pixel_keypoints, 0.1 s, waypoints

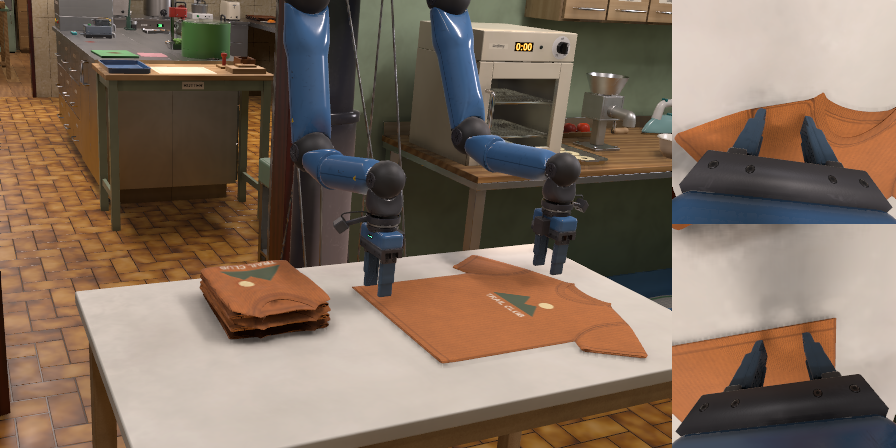R 85 125 1629, -6 95 30, -42 -30 86, 51. L 482 92 1812, -7 95 31, 42 31 -85, 50. Base. Camera 642, 6 -95 -30

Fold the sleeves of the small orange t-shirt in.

R544521503547612503531593503 L716496503718579502698563502
